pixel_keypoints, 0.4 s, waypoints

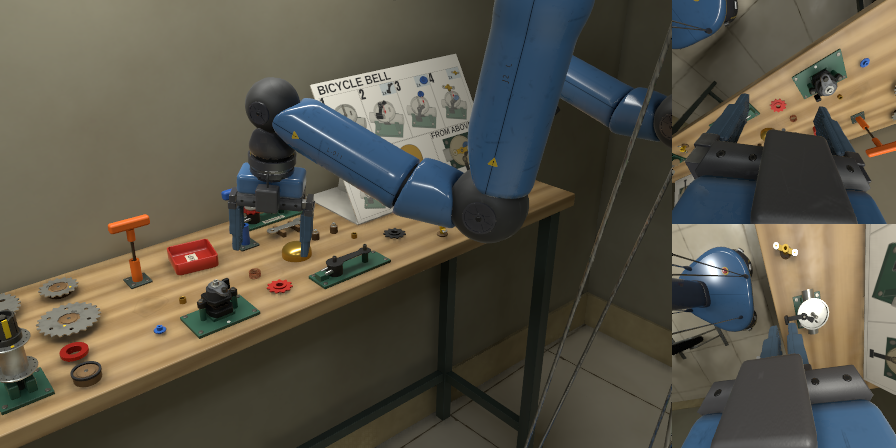R 322 -106 1337, -18 94 29, -57 -34 75, 14. L -99 29 1043, -6 86 51, -99 -10 5, 94. Base. Camera 603, -4 -90 -43

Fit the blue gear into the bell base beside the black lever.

R724307499705399505698391509 L388432507371536499403551481 B500500500
